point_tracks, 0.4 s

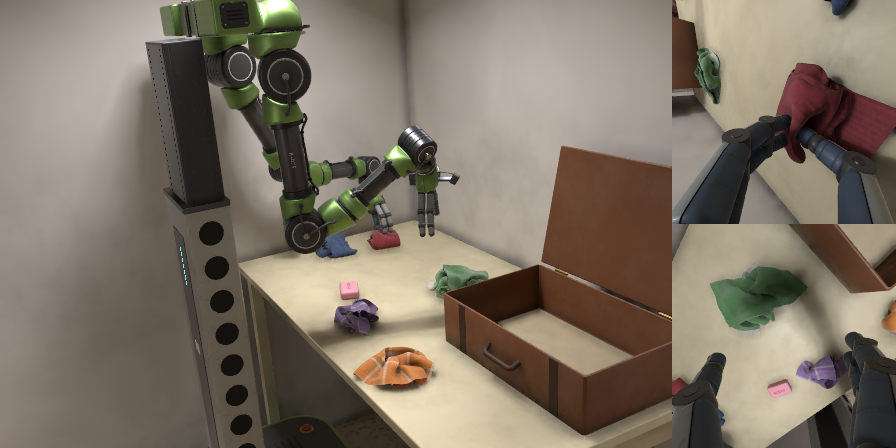R 252 -10 1765, 15 93 34, -29 37 -88, 126, tips 0 -75 146, 12 74 147, -12 74 147. L 175 20 2318, 37 84 -40, -23 50 83, 3, tips 0 20 144, 12 0 146, -12 -1 145. Base. Camera 815, -9 -95 -31
0: (425.9, 176.0, 1.724)
1: (435.1, 209.5, 1.829)
2: (425.8, 229.7, 1.700)
3: (0.000, -0.075, 0.146)
4: (0.012, 0.074, 0.147)
5: (-0.012, 0.074, 0.147)
10: (372.1, 200.4, 2.367)
11: (384.6, 230.5, 2.328)
12: (386.6, 227.2, 2.309)
13: (0.000, 0.020, 0.144)
14: (0.012, 0.000, 0.146)
15: (-0.012, -0.001, 0.145)
base: (0.000, 0.000, 0.000)

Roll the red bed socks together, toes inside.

0: (425.9, 176.0, 1.724)
1: (435.1, 209.5, 1.829)
2: (425.9, 229.8, 1.700)
3: (0.000, -0.075, 0.145)
4: (0.012, 0.073, 0.147)
10: (370.7, 199.4, 2.375)
11: (382.3, 230.2, 2.343)
12: (384.2, 227.8, 2.326)
13: (0.000, 0.013, 0.142)
14: (0.012, 0.009, 0.142)
15: (-0.012, 0.006, 0.142)
